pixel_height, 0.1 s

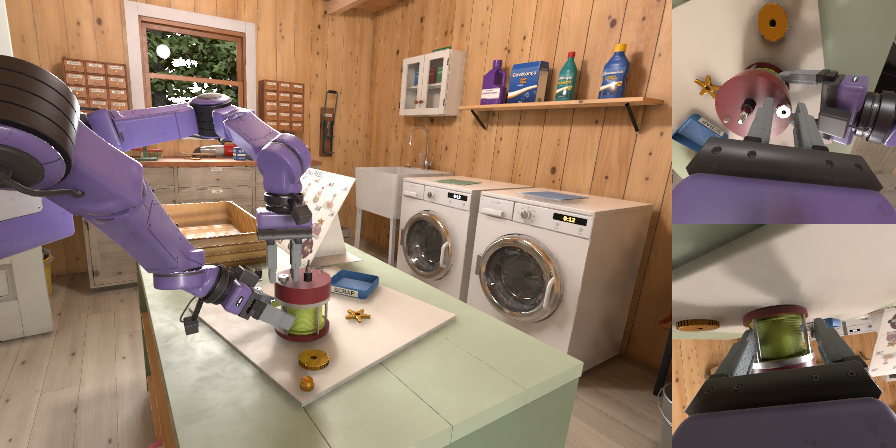R -102 342 681, 70 56 44, -54 0 84, 80. L -88 259 666, 0 100 0, -96 0 -27, 31. Base. Camera 394, 1 23 97, 100 -4 0

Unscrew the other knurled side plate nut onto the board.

R276310052500500500490 L283273135500576500500 B500500500
